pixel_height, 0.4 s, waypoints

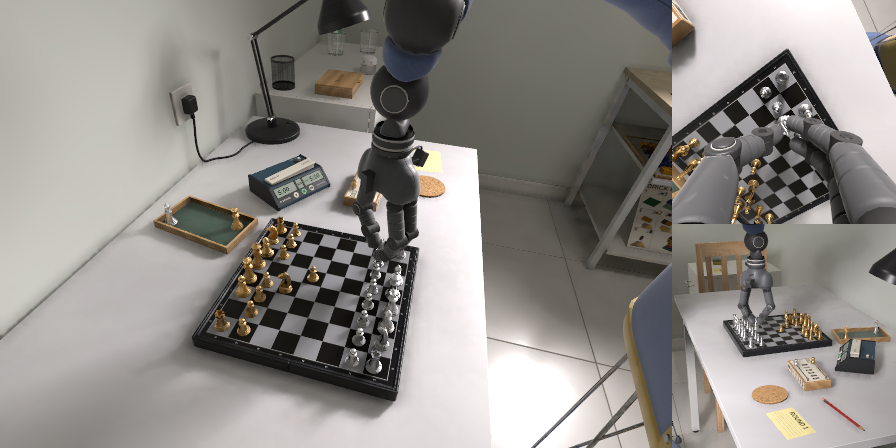R 92 436 509, 1 100 0, 59 0 -80, 5, tips 0 -12 177, 15 11 178, -15 19 178. Camera 532, 2 62 79, 100 -4 0

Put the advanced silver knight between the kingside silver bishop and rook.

R390241096500441500496t500501500i500496498m500500500
